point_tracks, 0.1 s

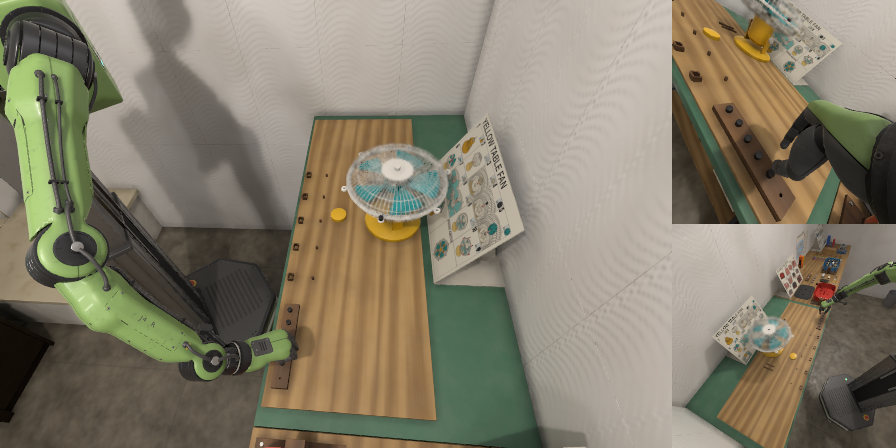R -123 304 812, 19 56 81, 88 -46 11, 11, tips 15 29 124, 15 64 125, 6 44 74, -10 40 66. Base. Camera 887, -7 -61 -79
0: (264.8, 337.0, 0.715)
1: (277.1, 354.9, 0.810)
2: (288.7, 348.4, 0.814)
3: (0.015, 0.029, 0.124)
4: (0.015, 0.064, 0.125)
5: (0.006, 0.044, 0.074)
6: (-0.010, 0.040, 0.066)
base: (0.000, 0.000, 0.000)

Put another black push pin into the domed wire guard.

0: (258.1, 344.2, 0.712)
1: (270.8, 361.2, 0.807)
2: (282.6, 354.9, 0.811)
5: (0.007, 0.044, 0.073)
